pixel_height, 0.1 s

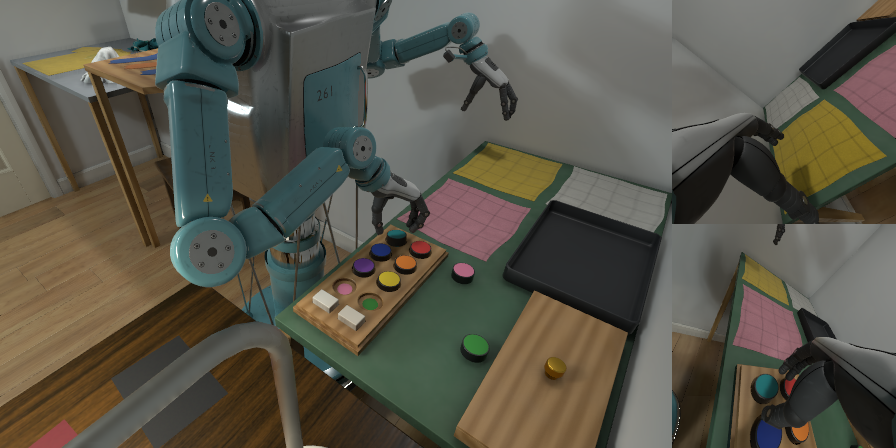R 118 487 639, 0 100 1, 97 0 24, 51, tips 15 14 125, 21 80 125, 4 80 125. L 408 408 1052, 0 100 0, -84 0 54, 96, tips 15 12 123, 21 -106 124, 4 -106 125. Base. Camera 552, 0 60 80, 100 1 0

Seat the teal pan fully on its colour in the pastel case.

R396226054500500499501t500500500i500500500m500500500 L485110144
